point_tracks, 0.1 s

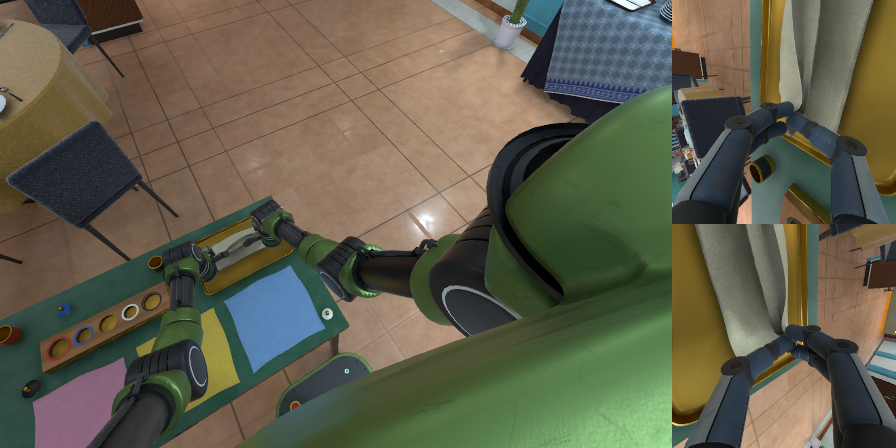R -266 22 1068, -45 -8 89, -38 -88 -28, 0, tips 0 1 144, 12 10 146, -12 14 143. L -429 108 1018, -25 -19 95, 38 88 28, 0, tips 0 13 142, 12 2 145, -12 -3 142. Base. Head -32 60. Camera 1006, 0 -50 -87
0: (268.6, 233.0, 0.961)
1: (261.2, 231.7, 1.071)
2: (258.7, 226.8, 1.065)
3: (0.000, 0.001, 0.144)
4: (0.012, 0.010, 0.146)
5: (-0.012, 0.014, 0.143)
10: (202.3, 266.6, 0.905)
11: (209.8, 257.4, 1.021)
12: (206.8, 252.3, 1.016)
13: (0.000, 0.013, 0.142)
14: (0.012, 0.002, 0.145)
15: (-0.012, -0.003, 0.142)
base: (0.000, 0.000, 0.000)
head: (-0.559, 1.047)

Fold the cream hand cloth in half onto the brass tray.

0: (267.5, 232.2, 0.979)
1: (260.9, 231.9, 1.089)
2: (258.3, 227.1, 1.084)
3: (0.000, 0.021, 0.130)
4: (0.012, -0.010, 0.137)
5: (-0.012, 0.005, 0.140)
10: (202.7, 265.1, 0.922)
11: (210.6, 257.2, 1.039)
12: (207.8, 252.2, 1.034)
13: (0.000, -0.004, 0.134)
14: (0.012, 0.019, 0.136)
15: (-0.012, 0.002, 0.139)
head: (-0.557, 1.047)
